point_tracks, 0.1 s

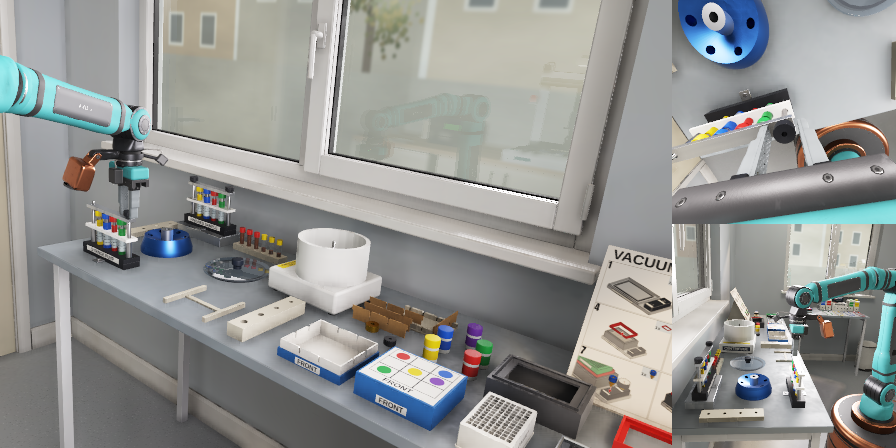R -525 -32 1383, -10 96 26, 76 25 -60, 35. Camera 533, 10 -96 -26
0: (127.7, 163.7, 1.351)
1: (122.0, 208.0, 1.400)
2: (133.5, 213.1, 1.367)

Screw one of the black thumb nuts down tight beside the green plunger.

0: (127.7, 163.8, 1.351)
1: (127.6, 209.6, 1.392)
2: (127.8, 211.6, 1.374)
